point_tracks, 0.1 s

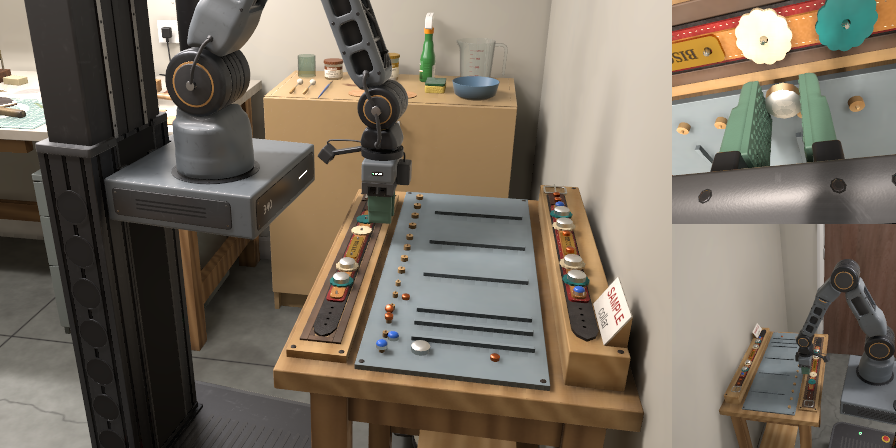R 78 -20 1221, 1 91 40, 22 -40 89, 23. Base. Camera 528, -1 -91 -41
0: (381.5, 144.0, 1.173)
1: (378.4, 215.9, 1.202)
2: (382.4, 206.4, 1.240)
base: (0.000, 0.000, 0.000)

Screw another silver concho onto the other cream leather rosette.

0: (365.5, 148.1, 1.176)
1: (365.3, 218.6, 1.209)
2: (363.7, 211.0, 1.240)
